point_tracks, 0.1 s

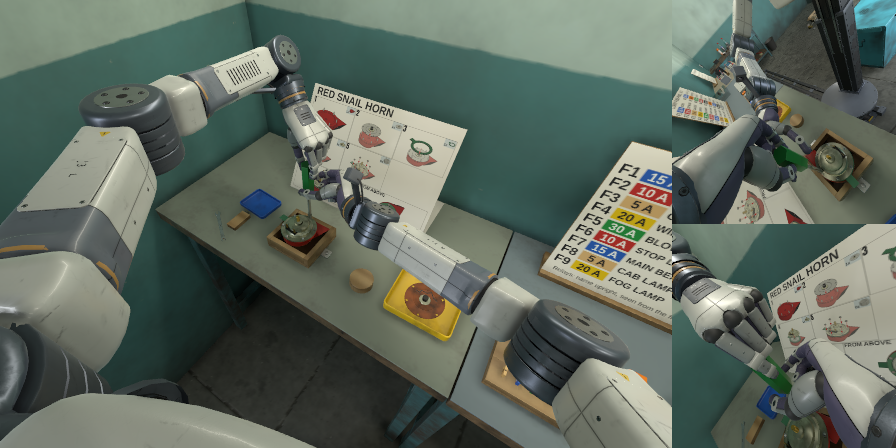R -62 -90 731, -88 -6 47, 38 -69 62, 23, tips 15 20 124, 16 74 125, 6 44 74, -10 40 66, -21 39 59. L -64 -120 701, 0 67 74, -60 -59 54, 10, tips 15 -30 124, 15 -66 125, 7 -45 63, -11 -43 56, -22 -42 51. Base. Head 24 48. Camera 647, 0 -67 -74
0: (355.6, 184.1, 0.674)
1: (304.2, 189.7, 0.718)
2: (312.3, 178.3, 0.744)
3: (0.015, 0.020, 0.124)
4: (0.016, 0.074, 0.125)
5: (0.006, 0.044, 0.074)
6: (-0.010, 0.040, 0.066)
7: (-0.021, 0.039, 0.059)
10: (302.1, 119.4, 0.612)
11: (302.6, 165.5, 0.709)
12: (310.2, 172.3, 0.693)
13: (0.015, -0.030, 0.124)
14: (0.015, -0.066, 0.125)
15: (0.007, -0.045, 0.063)
16: (-0.011, -0.043, 0.056)
17: (-0.022, -0.042, 0.051)
base: (0.000, 0.000, 0.000)
head: (0.420, 0.838)

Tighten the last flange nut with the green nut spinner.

0: (355.8, 184.1, 0.675)
1: (304.9, 189.1, 0.719)
2: (312.1, 178.9, 0.743)
3: (0.015, 0.025, 0.124)
4: (0.016, 0.069, 0.125)
5: (0.006, 0.044, 0.073)
6: (-0.010, 0.040, 0.065)
10: (302.6, 119.2, 0.612)
11: (304.1, 166.4, 0.706)
12: (309.2, 170.9, 0.695)
13: (0.015, -0.037, 0.122)
14: (0.016, -0.059, 0.123)
16: (-0.011, -0.044, 0.055)
17: (-0.021, -0.041, 0.051)
base: (0.000, 0.000, -0.001)
head: (0.418, 0.837)
